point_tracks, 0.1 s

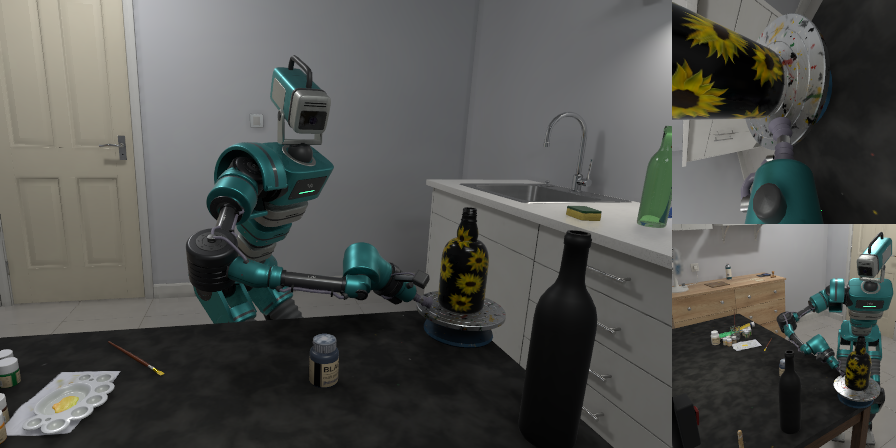R 194 170 889, 79 50 35, -23 78 -58, 40. Camera 1185, 3 -97 -23
0: (384.8, 278.3, 0.847)
1: (429.5, 291.7, 0.906)
2: (426.4, 317.4, 0.872)

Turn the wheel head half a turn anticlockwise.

0: (394.1, 284.5, 0.816)
1: (438.1, 298.2, 0.879)
2: (435.8, 324.9, 0.844)
